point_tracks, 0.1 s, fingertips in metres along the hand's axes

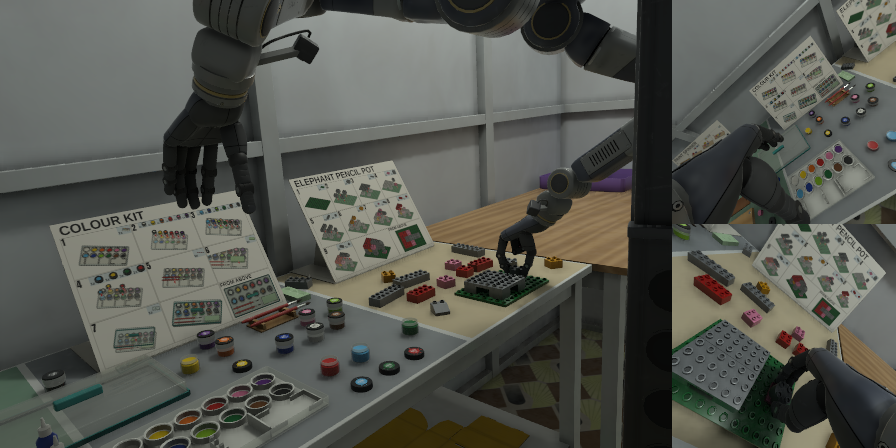R 426 107 1206, 8 98 20, -67 -10 74, 24, tips 15 28 124, 24 66 125, 5 67 124, -10 43 56, -22 42 51. L -140 -29 637, 9 97 21, 65 10 -75, 96, tips 15 12 123, 21 -106 124, 4 -106 125, -13 -107 122, -28 -104 102. Base. Camera 422, -9 -97 -21
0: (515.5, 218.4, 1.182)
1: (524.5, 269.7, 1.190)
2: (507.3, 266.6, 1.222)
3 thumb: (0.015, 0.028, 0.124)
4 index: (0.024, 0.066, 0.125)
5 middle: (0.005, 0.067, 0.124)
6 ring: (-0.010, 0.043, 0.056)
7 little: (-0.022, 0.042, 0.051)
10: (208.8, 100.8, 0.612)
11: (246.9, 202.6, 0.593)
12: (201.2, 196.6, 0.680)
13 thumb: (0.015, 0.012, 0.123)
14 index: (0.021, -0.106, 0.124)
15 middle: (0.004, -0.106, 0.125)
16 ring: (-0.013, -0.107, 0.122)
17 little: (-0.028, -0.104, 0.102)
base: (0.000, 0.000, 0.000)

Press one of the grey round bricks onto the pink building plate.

0: (515.6, 218.9, 1.182)
1: (524.8, 270.2, 1.190)
2: (507.4, 267.1, 1.223)
3 thumb: (0.015, 0.026, 0.124)
4 index: (0.024, 0.067, 0.125)
5 middle: (0.005, 0.069, 0.124)
6 ring: (-0.010, 0.044, 0.055)
7 little: (-0.021, 0.041, 0.051)
10: (208.8, 100.8, 0.612)
11: (246.8, 202.7, 0.593)
12: (201.1, 196.7, 0.680)
